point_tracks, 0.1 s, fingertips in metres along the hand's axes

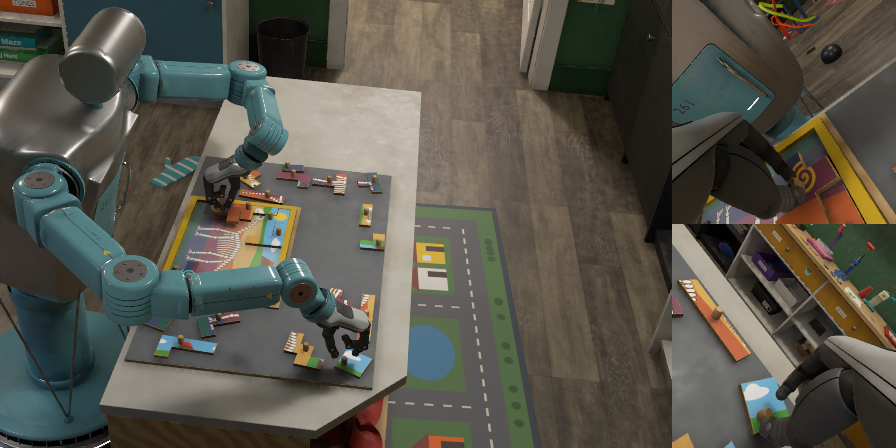R 18 243 1687, -6 79 61, 99 -4 15, 12, tips 15 27 125, 15 66 125, 7 43 74. L -263 -48 2038, -6 79 61, 100 1 8, 1, tips 16 -35 125, 16 -58 126, 7 -44 68. Base. Camera 1271, 6 -79 -61
0: (348.8, 304.0, 1.614)
1: (336.1, 350.8, 1.684)
2: (352.9, 349.7, 1.689)
3 thumb: (0.015, 0.027, 0.125)
4 index: (0.015, 0.066, 0.125)
5 middle: (0.007, 0.043, 0.074)
10: (219.9, 159.0, 1.965)
11: (225.7, 202.3, 2.039)
12: (216.6, 202.2, 2.037)
13 thumb: (0.016, -0.035, 0.125)
14 index: (0.016, -0.058, 0.126)
15 middle: (0.007, -0.044, 0.068)
base: (0.000, 0.000, 0.000)

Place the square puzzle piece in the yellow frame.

0: (349.2, 305.6, 1.618)
1: (336.8, 352.1, 1.688)
2: (353.0, 351.0, 1.693)
3 thumb: (0.015, 0.029, 0.125)
4 index: (0.015, 0.065, 0.125)
5 middle: (0.007, 0.044, 0.074)
10: (219.7, 158.8, 1.965)
11: (225.0, 202.5, 2.038)
12: (216.3, 202.2, 2.037)
13 thumb: (0.016, -0.040, 0.123)
14 index: (0.016, -0.053, 0.124)
